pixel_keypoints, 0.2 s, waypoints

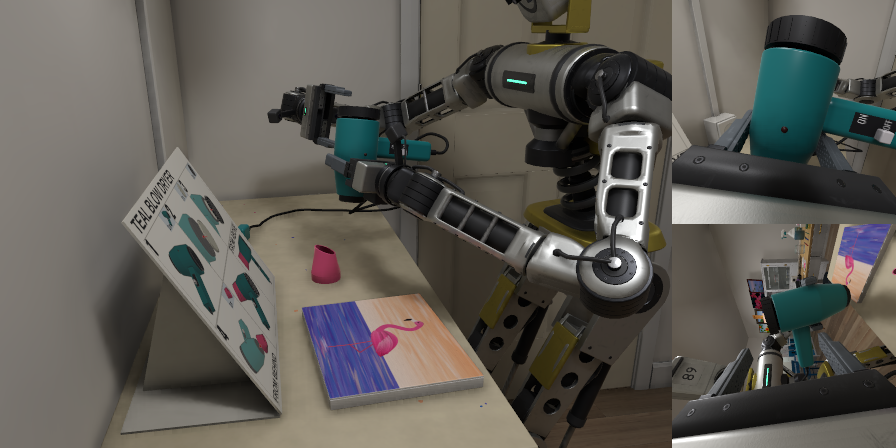R 9 -206 1135, 49 29 -82, -15 96 24, 92. L 28 -113 1050, -51 -34 79, 84 1 55, 77. Base. Camera 1248, -4 -95 -32

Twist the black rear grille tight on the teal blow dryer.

R475319500512301505489380502 L552433500533408497494404503 B500500500
